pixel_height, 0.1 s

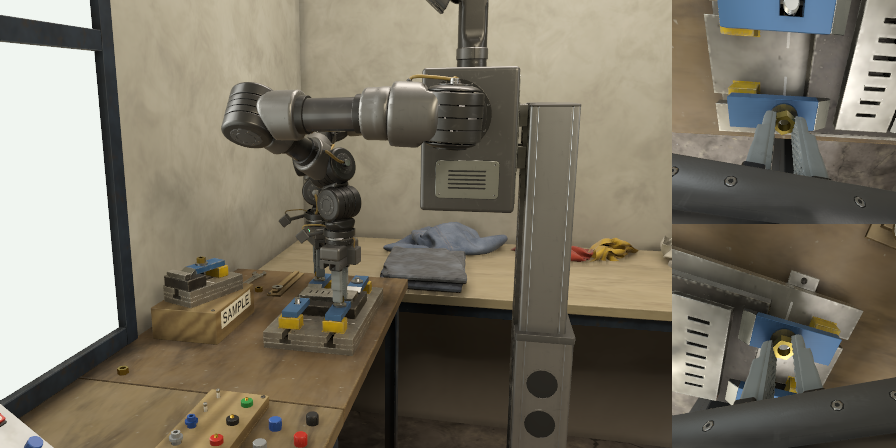R -48 441 1521, 0 100 1, -27 -1 96, 18. L 4 440 1322, 0 100 0, 40 0 92, 18. Base. Camera 542, 0 21 98, 100 1 0

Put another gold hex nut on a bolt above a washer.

R318268106500512499482 L339292106500513500482
